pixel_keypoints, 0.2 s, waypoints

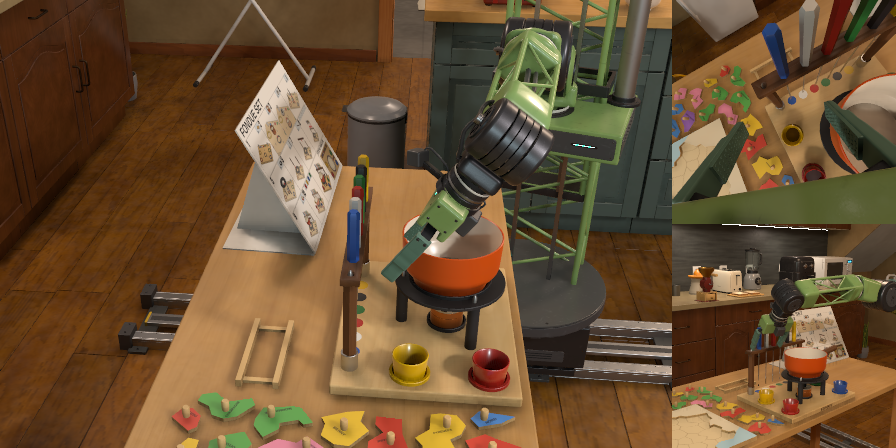R 100 42 1255, -53 62 58, 35 -45 82, 104. Base. Camera 885, 0 -87 -49

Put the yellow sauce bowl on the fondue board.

R625410493564520494587463494 B500500500
